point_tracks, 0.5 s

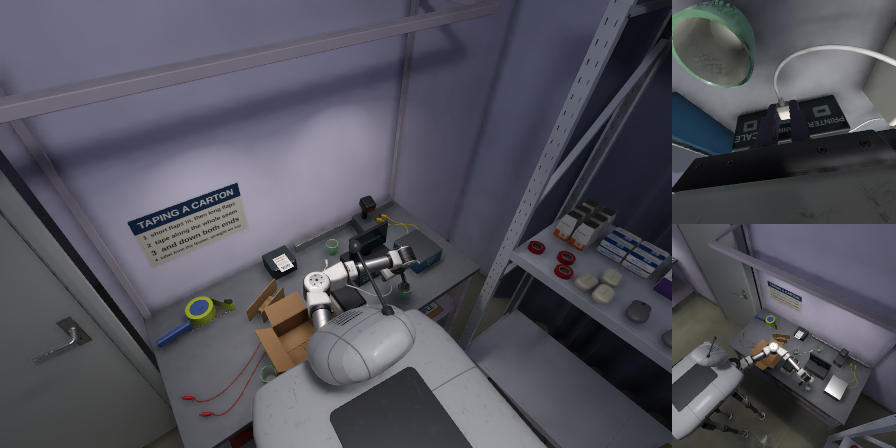R 215 230 1494, -20 48 85, -83 37 -41, 16. Base. Camera 1253, -1 -74 -68
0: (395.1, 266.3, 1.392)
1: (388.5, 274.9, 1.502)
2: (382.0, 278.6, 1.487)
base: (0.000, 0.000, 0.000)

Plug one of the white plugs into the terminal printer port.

0: (385.8, 270.3, 1.388)
1: (379.3, 279.2, 1.496)
2: (374.1, 282.2, 1.485)
